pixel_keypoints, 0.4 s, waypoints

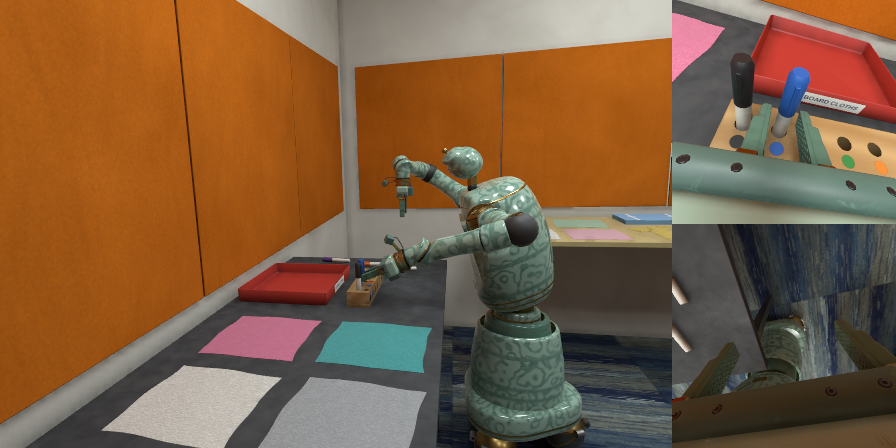R 304 -52 1998, 5 98 17, 23 -18 96, 110. L 89 169 1428, -87 39 31, 25 -18 95, 29. Base. Camera 493, -5 -98 -17

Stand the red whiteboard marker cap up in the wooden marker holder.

R565442500 L573548492540566492538573492 B500500500
